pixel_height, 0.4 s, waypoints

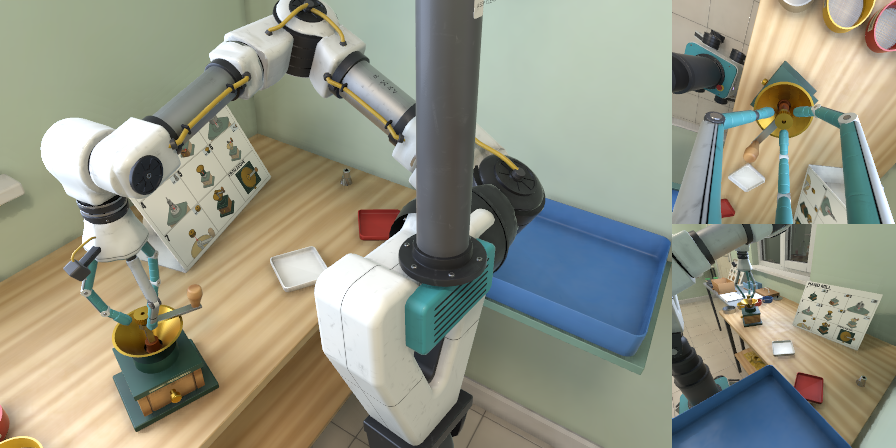R -302 605 545, 0 100 0, -73 0 68, 35, tips 0 -24 199, 20 11 199, -21 12 200. Base. Camera 788, 0 61 79, 100 0 0

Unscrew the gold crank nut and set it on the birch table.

R142314183500591500488t500506500i494497500m507497500 B500500500
